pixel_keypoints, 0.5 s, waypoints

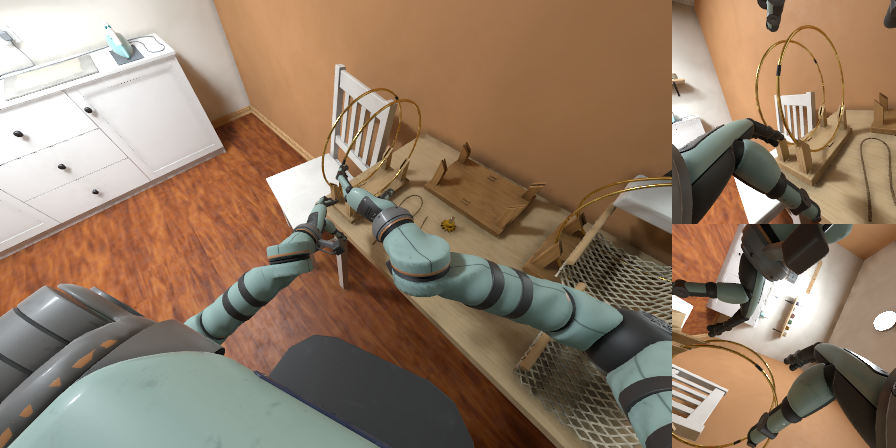R 61 -81 464, 22 -61 76, -92 -38 -4, 81, tips 13 -10 103, 18 89 104, 3 90 105. L 7 -11 592, 59 11 80, 23 93 -29, 81, tips 13 10 103, 18 -89 104, 3 -90 105. Base. Head 24 49. Camera 1354, -5 -56 -82

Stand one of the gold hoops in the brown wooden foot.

R521491499553452499506422499t500500500i500500500m500500500 L468481499t500500500i500500500m500500500 B523493584
